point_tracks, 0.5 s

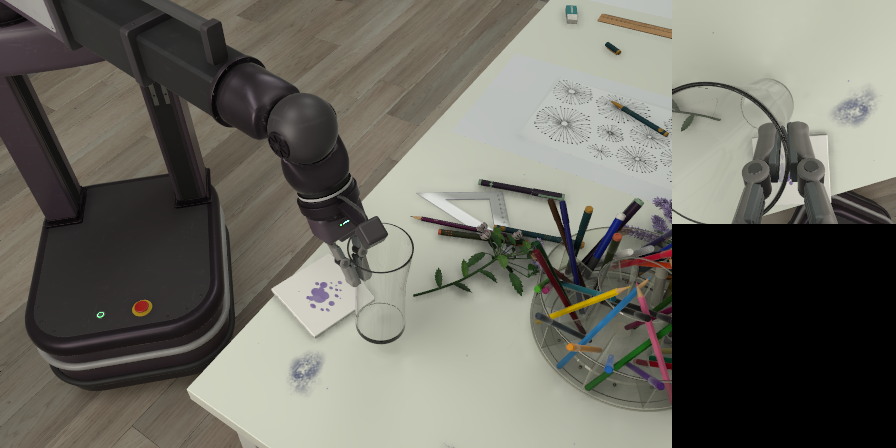R 26 58 772, 31 81 50, -81 50 -30, 4. Camera 771, -5 -68 -73
0: (324.7, 187.9, 0.712)
1: (364.4, 266.5, 0.776)
2: (348.3, 277.0, 0.768)

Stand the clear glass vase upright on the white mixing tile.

0: (262.9, 153.3, 0.757)
1: (304.1, 230.9, 0.821)
2: (290.9, 238.9, 0.815)
